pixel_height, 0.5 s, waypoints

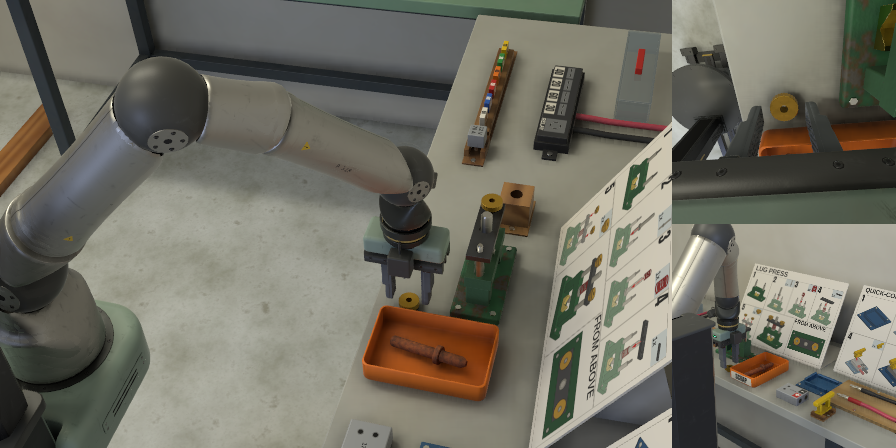R 19 1097 965, 0 100 0, 95 0 -30, 42. Base. Camera 1132, -5 70 71, 100 8 0

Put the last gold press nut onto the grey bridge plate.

R408299014500500500500 B500500500
